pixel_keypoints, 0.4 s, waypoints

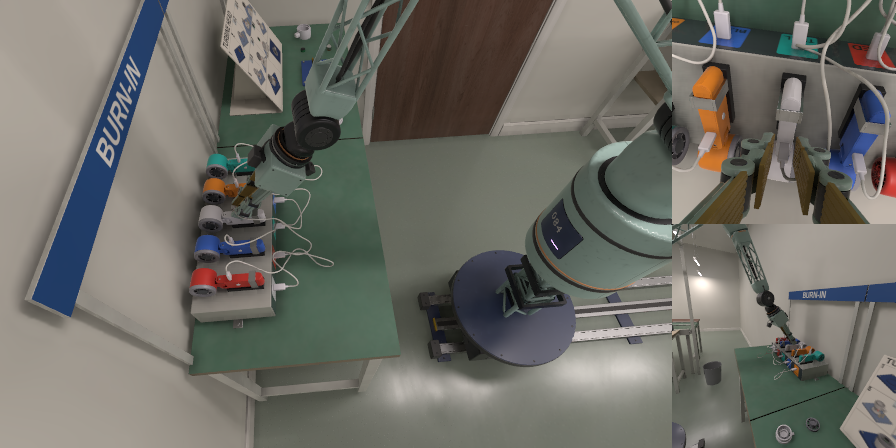R -239 -45 894, -59 45 67, 7 86 -51, 24. Base. Camera 892, -1 -52 -85

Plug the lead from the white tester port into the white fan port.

R434421469412448475411474470 B500500500
